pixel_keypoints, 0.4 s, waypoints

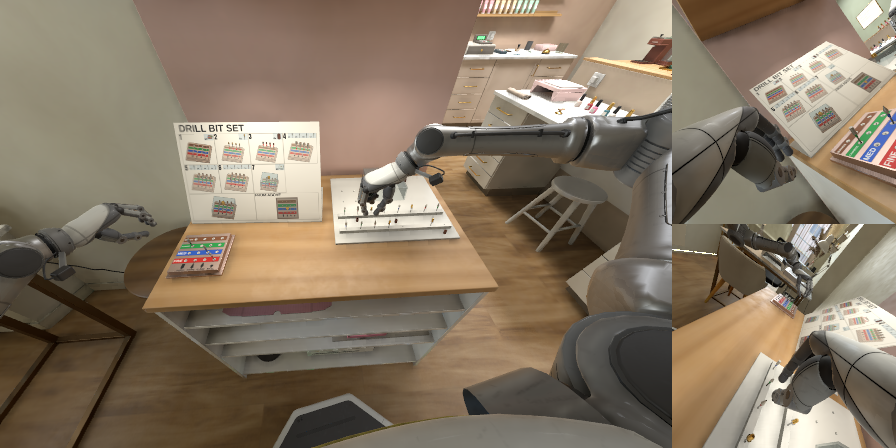R 102 -36 644, -8 70 71, -100 -3 -8, 4, tips 16 36 135, 17 66 136, 6 47 80, -11 44 71. L -518 11 611, 21 20 96, -30 95 -13, 15, tips 16 -35 134, 24 -66 136, 6 -66 135, -11 -67 131. Base. Head -14 45. Camera 517, 0 -71 -71

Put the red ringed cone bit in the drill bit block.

R550428514546481513535480511t500500500i500500500m500500500r500500499 L256490500309511501312497499t500501501i500500500m500500501r500499500 B500500500 E501500
